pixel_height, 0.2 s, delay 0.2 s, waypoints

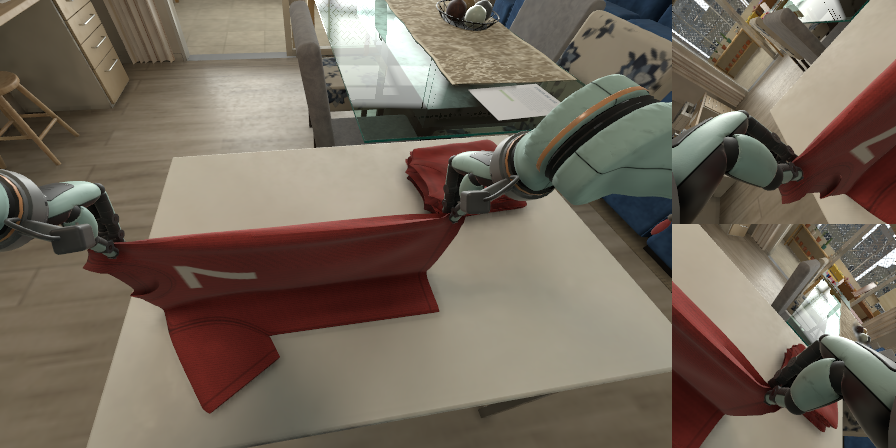R 169 304 281, 0 100 1, -16 -1 99, 0, tips 13 28 105, 18 41 105, 3 41 106. L -259 304 215, 0 100 0, 16 0 -99, 0, tips 12 -29 105, 18 -41 105, 3 -42 106. Base. Head -8 38. Camera 504, 2 77 64, 100 -3 0

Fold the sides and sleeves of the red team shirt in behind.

R449210193499501501499t507545472i496471481m502484490 L115243193500500501500t507457472i496528481m502516489 B500500500
